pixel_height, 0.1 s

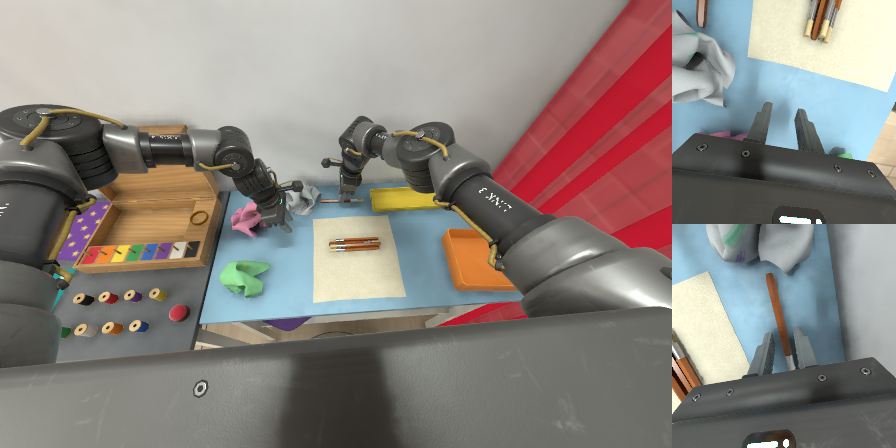R 20 650 549, -21 98 3, -2 -3 100, 27. L -149 587 381, 22 97 1, 6 0 -100, 33. Base. Head -5 57. Camera 688, 0 84 54, 100 0 0

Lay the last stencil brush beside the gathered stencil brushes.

R340197023500500500500 L287223101 B500500500 E501500
